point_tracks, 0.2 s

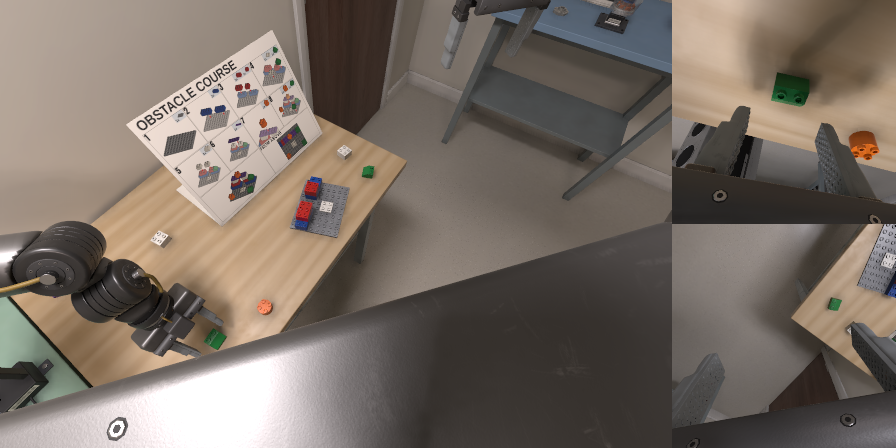R 240 -283 484, 0 47 88, -96 24 -13, 110. L -264 226 591, 34 60 72, 49 -77 41, 58. Camera 685, 0 -47 -88
0: (520.6, -40.0, 0.378)
1: (514.8, 45.5, 0.492)
2: (444.1, 58.3, 0.476)
10: (158.1, 311.9, 0.504)
11: (216.9, 317.5, 0.607)
12: (191.1, 353.2, 0.574)

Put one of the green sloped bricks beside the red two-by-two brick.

0: (520.5, -40.0, 0.378)
1: (514.8, 45.5, 0.492)
2: (444.0, 58.4, 0.476)
10: (160.6, 312.8, 0.511)
11: (218.3, 318.2, 0.614)
12: (192.9, 353.5, 0.582)
